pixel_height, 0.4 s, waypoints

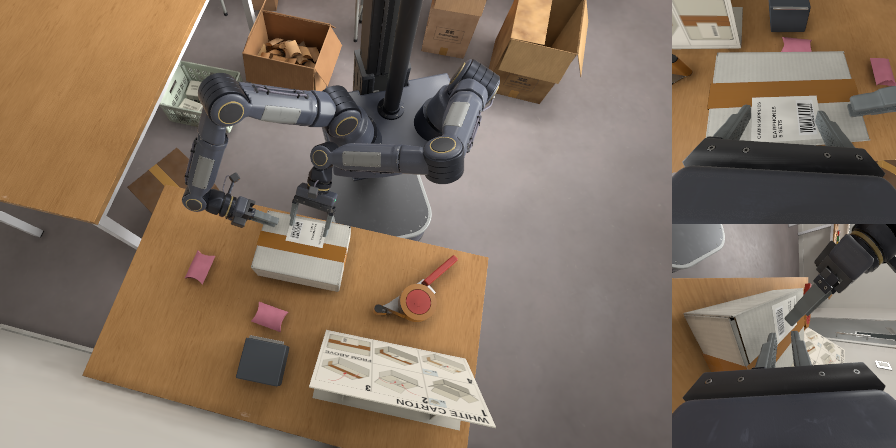R -194 1082 406, 88 43 -18, 42 -90 -10, 20. L -88 1090 393, -24 71 -67, -94 0 34, 94. Base. Camera 1226, -1 94 35, 100 1 0

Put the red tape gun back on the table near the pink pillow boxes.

R310229170525509519538 L348224157499496500500 B500500500
